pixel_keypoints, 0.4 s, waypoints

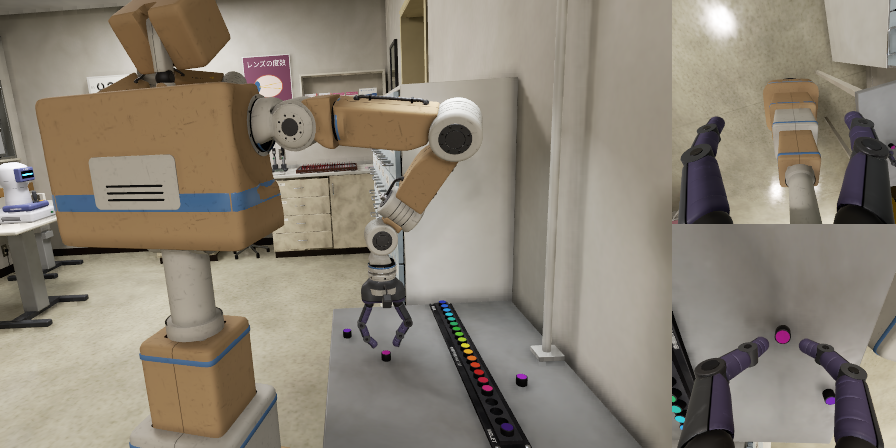R 107 255 995, 6 97 23, -100 6 4, 32, tips 0 -25 146, 0 24 147. L -266 -100 1371, 6 97 22, 96 1 -29, 126, tips 0 75 146, 0 -74 147. Base. Camera 523, -6 -97 -22

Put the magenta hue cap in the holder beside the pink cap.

R546611506558686506538688505t500500500i500500501 L407389500433448500390449500 B500500500
